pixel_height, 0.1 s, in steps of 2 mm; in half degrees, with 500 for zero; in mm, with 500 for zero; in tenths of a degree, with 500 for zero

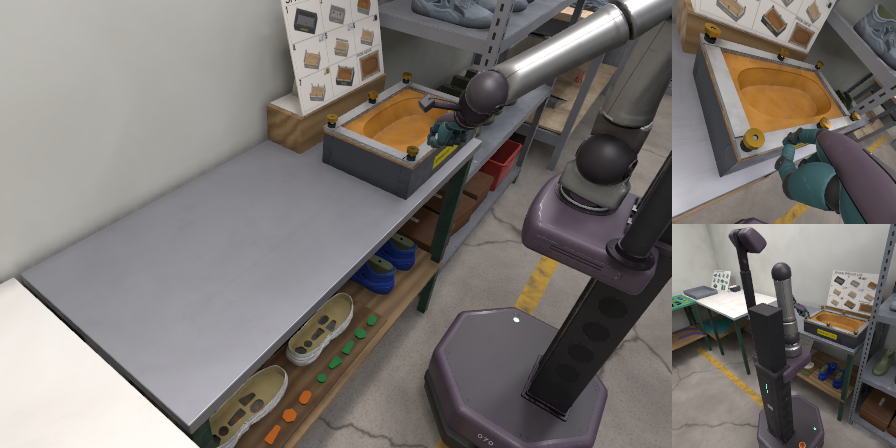R 280 543 914, 0 100 0, -5 0 100, 0, tips 33 78 95, 29 110 121, 5 40 64, -10 38 58, -22 38 54. Base. Camera 1509, 4 64 77, 100 -7 0

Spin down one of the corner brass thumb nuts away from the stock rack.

R437166477500489500500t500500500i500501500m500500500r500500501l500500500 B500500500
